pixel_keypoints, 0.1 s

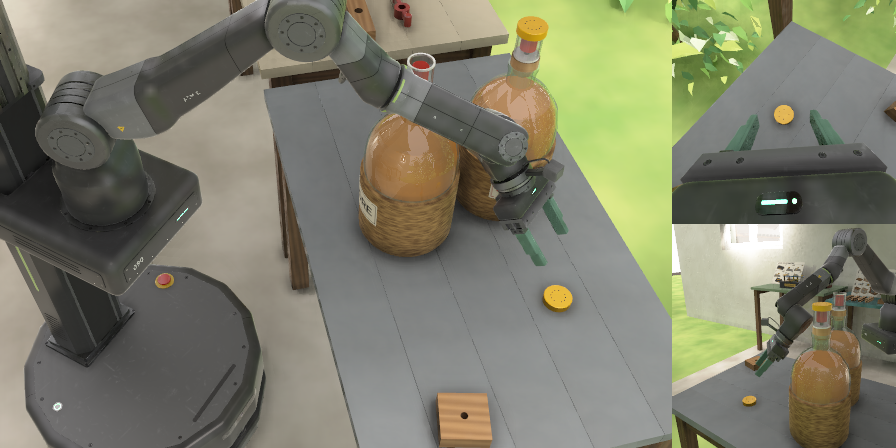R 361 32 1325, 53 78 34, -58 62 -53, 74. Camera 1171, 0 -65 -76

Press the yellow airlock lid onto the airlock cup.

R682475525723529525701581525
